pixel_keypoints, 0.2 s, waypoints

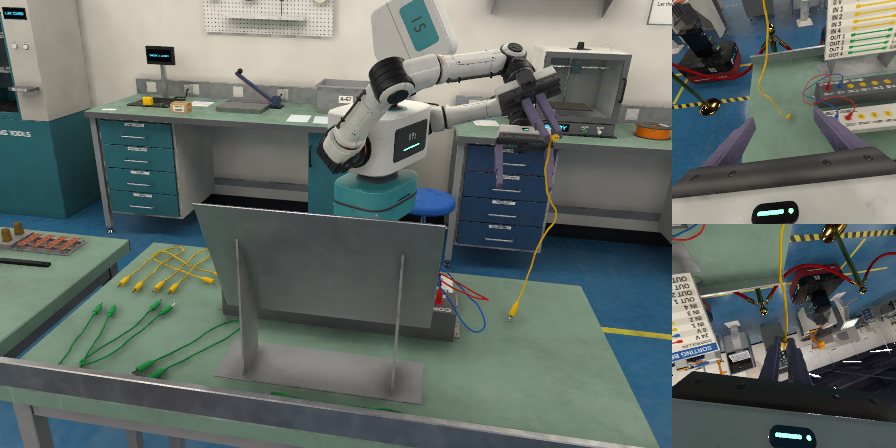R 438 -184 1105, 13 77 -63, 92 -33 -22, 12. L 473 -100 1364, -13 89 -44, -99 -9 12, 109. Base. Camera 725, 3 -92 -39

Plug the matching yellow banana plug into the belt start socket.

R696278485712334483722329485 L685381499660436499712442500 B500500500
